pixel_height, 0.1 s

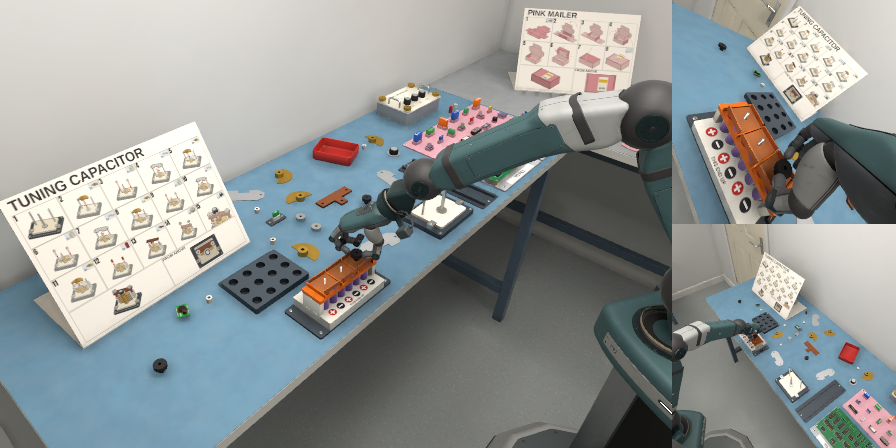R 62 713 831, 0 100 0, -94 0 34, 14, tips 16 27 107, 17 68 108, 6 43 72. Base. Camera 797, 2 60 80, 100 -3 0

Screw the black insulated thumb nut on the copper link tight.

R354259084500498500499t500500500i500500500m500501502 B500500500
